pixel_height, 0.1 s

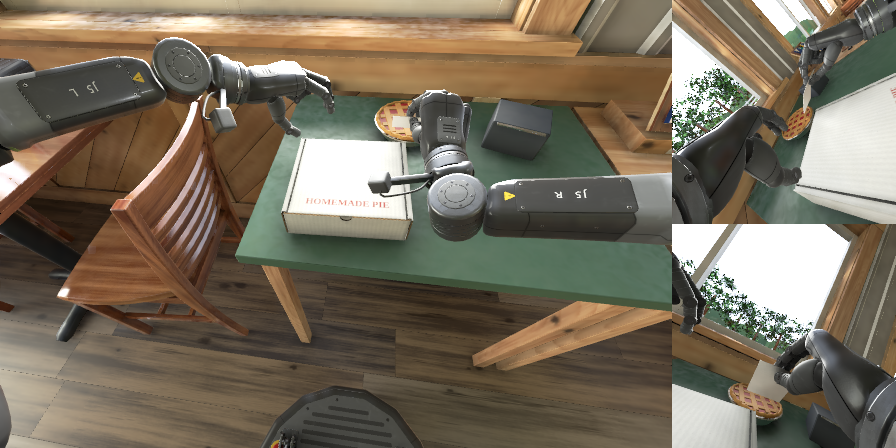R 139 279 448, -6 49 87, 12 -86 49, 0, tips 15 39 124, 24 50 125, 7 51 125, -10 43 56, -22 41 51. L -54 293 471, 38 87 31, -82 47 -33, 63, tips 16 -8 124, 23 -85 125, 6 -85 125, -10 -40 66, -21 -39 59. Base. Camera 440, -2 80 59, 100 2 0

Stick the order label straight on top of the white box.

R384126159500491501500t501508497i499496498m499497498r500500500l501500500 L310117147500500500501t501500500i500500500m500501500l500500500 B500500500
